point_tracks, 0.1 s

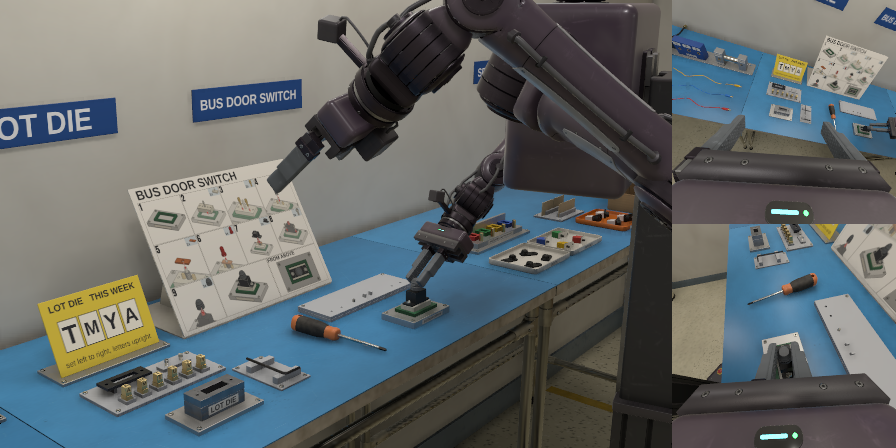R 162 107 1628, -59 75 -31, -64 -20 74, 19. L -28 -71 956, -55 48 68, 59 -36 73, 110. Base. Camera 1510, 0 -97 -26
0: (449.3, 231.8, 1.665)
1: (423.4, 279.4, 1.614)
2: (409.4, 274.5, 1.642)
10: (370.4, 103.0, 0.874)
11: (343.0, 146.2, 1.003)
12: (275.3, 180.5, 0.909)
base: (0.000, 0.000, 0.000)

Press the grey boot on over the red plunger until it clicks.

0: (449.2, 232.8, 1.666)
1: (421.5, 279.9, 1.618)
2: (411.2, 276.3, 1.639)
10: (370.8, 102.9, 0.874)
11: (343.3, 146.0, 1.003)
12: (275.6, 180.3, 0.909)
